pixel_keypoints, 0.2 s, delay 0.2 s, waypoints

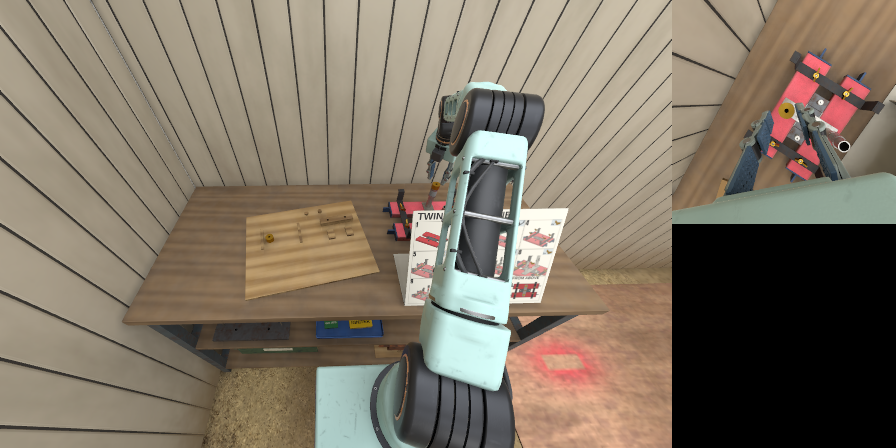R 368 -173 880, 21 46 86, 73 51 -45, 39. Base. Head -2 48. Camera 728, 0 -66 -75

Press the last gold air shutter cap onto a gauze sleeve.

R596393489583425489599433491 B500500500
